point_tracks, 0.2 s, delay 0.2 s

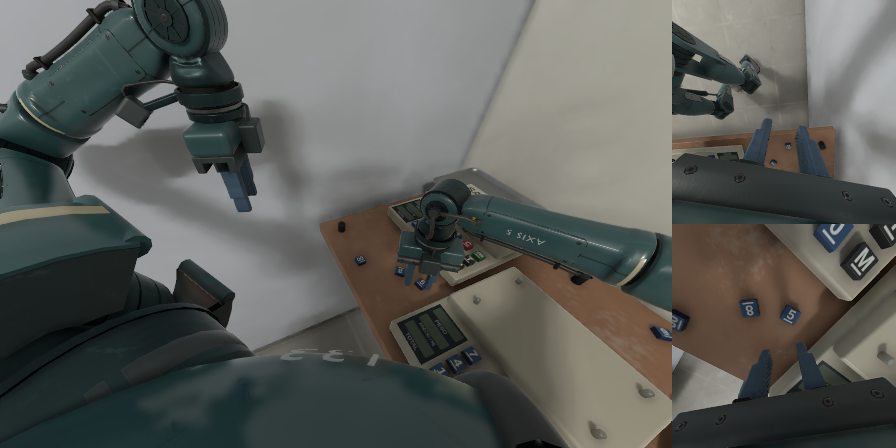R 181 126 492, 3 77 64, 96 15 -22, 32. L -142 -44 355, 0 73 69, -7 -68 73, 32. Base. Camera 494, 0 -72 -70
0: (430.7, 240.8, 0.416)
1: (405.1, 277.8, 0.498)
2: (429.8, 282.7, 0.486)
10: (217.8, 114.7, 0.272)
11: (248.6, 185.8, 0.373)
12: (241.3, 205.2, 0.336)
base: (0.000, 0.000, 0.000)

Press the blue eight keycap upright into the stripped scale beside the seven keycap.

0: (414.2, 229.7, 0.465)
1: (391.7, 260.7, 0.555)
2: (413.1, 267.4, 0.541)
10: (217.6, 114.5, 0.273)
11: (248.6, 185.7, 0.374)
12: (241.2, 205.1, 0.336)
